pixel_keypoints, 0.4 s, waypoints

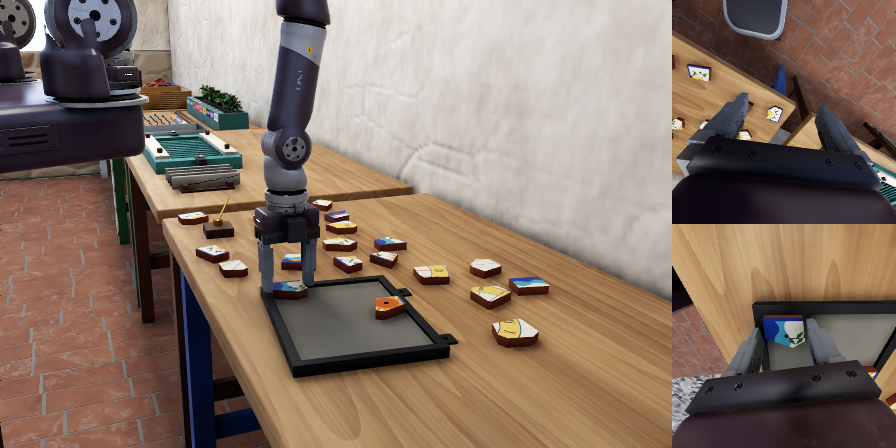R -79 92 1048, -1 96 29, 90 -11 41, 61. L -448 -205 1329, -1 96 28, -70 -21 68, 94. Base. Camera 431, 1 -96 -29

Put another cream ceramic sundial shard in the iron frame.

R450470498428581498474570498 L282265500 B500500500
